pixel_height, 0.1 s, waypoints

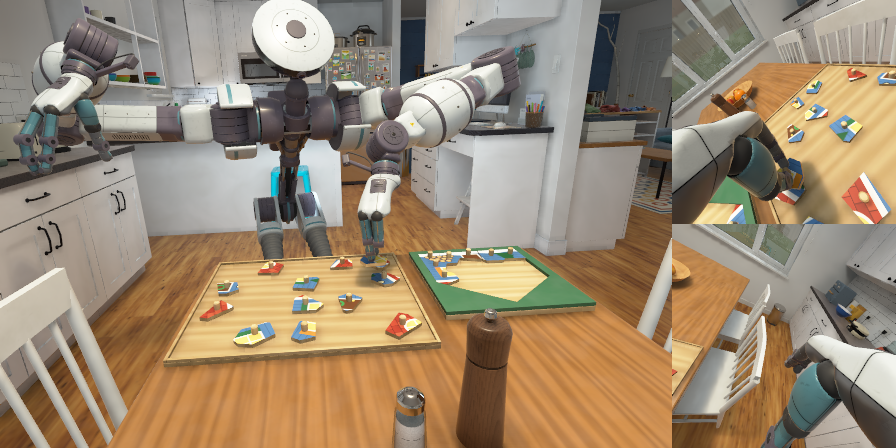R -528 95 781, 0 100 0, -29 0 -96, 119, tips 21 -14 152, 30 130 154, 6 130 155. L 71 326 806, 1 100 1, 21 -2 98, 0, tips 21 -45 153, 24 -73 154, 9 -55 84. Base. Camera 407, -1 31 95, 100 4 0

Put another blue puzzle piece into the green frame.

R074158313t500500500 L386248082500537501500t501492497i501507498m500500496 B500500500
